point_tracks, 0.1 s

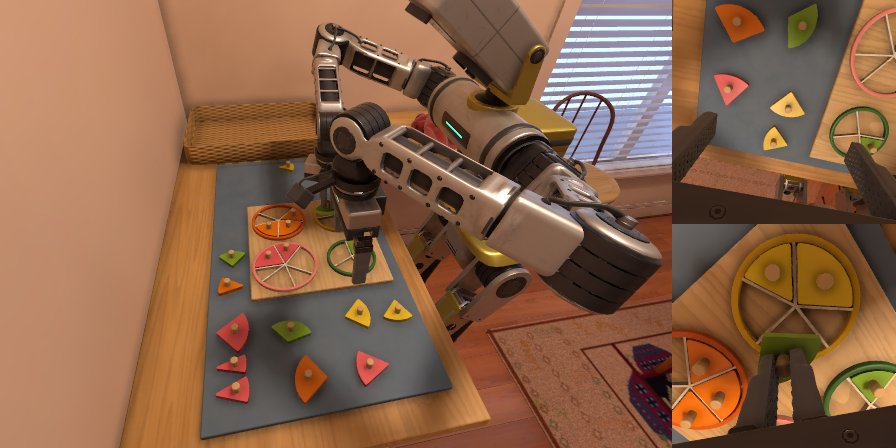R -19 -55 919, -4 75 66, 97 18 -14, 12. L 22 41 594, -4 75 66, -22 -65 73, 110. Base. Camera 1497, 4 -75 -66
0: (328.9, 160.6, 0.840)
1: (321.2, 200.4, 0.921)
2: (333.5, 202.5, 0.917)
10: (353.9, 188.0, 0.515)
11: (339.2, 222.1, 0.641)
12: (358.8, 277.9, 0.547)
base: (0.000, 0.000, 0.000)

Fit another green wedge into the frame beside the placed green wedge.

0: (341.2, 170.6, 0.810)
1: (334.3, 212.1, 0.888)
2: (342.5, 211.7, 0.891)
10: (353.9, 188.1, 0.515)
11: (339.2, 222.1, 0.641)
12: (358.9, 278.1, 0.547)
